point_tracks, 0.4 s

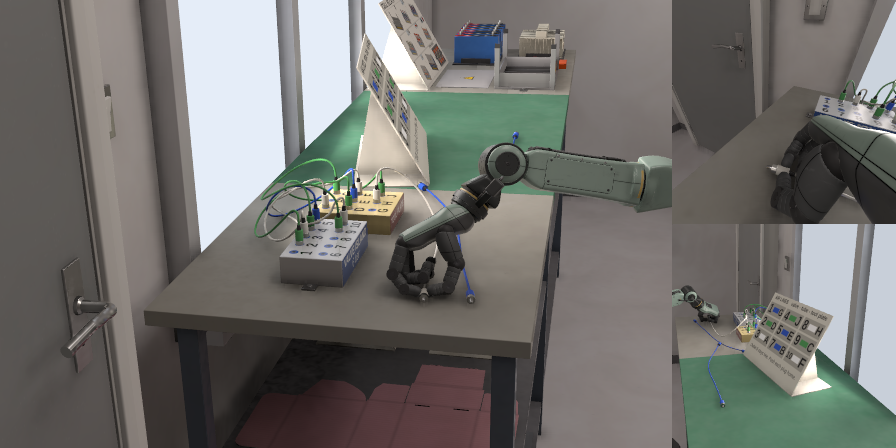R 142 123 1582, -5 99 -14, -99 -2 16, 0, tips 23 41 127, 25 68 130, 8 52 86, -14 49 76. Base. Camera 673, -4 -94 -35
0: (424.4, 225.5, 1.600)
1: (428.1, 298.6, 1.581)
2: (415.8, 298.1, 1.584)
3: (0.023, 0.041, 0.127)
4: (0.025, 0.068, 0.130)
5: (0.008, 0.052, 0.086)
6: (-0.014, 0.049, 0.076)
base: (0.000, 0.000, 0.000)

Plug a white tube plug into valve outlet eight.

0: (424.2, 211.9, 1.591)
1: (427.9, 285.2, 1.572)
2: (415.5, 284.8, 1.576)
3: (0.023, 0.048, 0.125)
4: (0.026, 0.061, 0.128)
5: (0.008, 0.052, 0.079)
6: (-0.014, 0.050, 0.071)
